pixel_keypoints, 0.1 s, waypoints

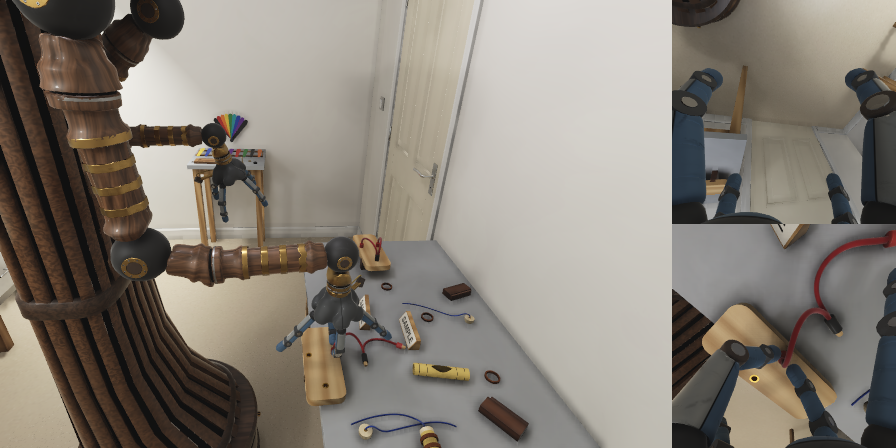R -4 320 939, -6 89 45, 18 46 -87, 18, tips 0 -19 178, 145 0 159, 0 18 178, -140 0 163. L -377 -97 1397, 13 72 69, -94 -14 32, 195, tips 0 110 179, 110 0 179, 0 -110 179, -110 0 179. Base. Camera 757, 6 -89 -45

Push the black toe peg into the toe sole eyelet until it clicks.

R500630505496673508499692501t500499500i501500498m500501501r494500495 L394425500381457500428467500m500500500 B500500500
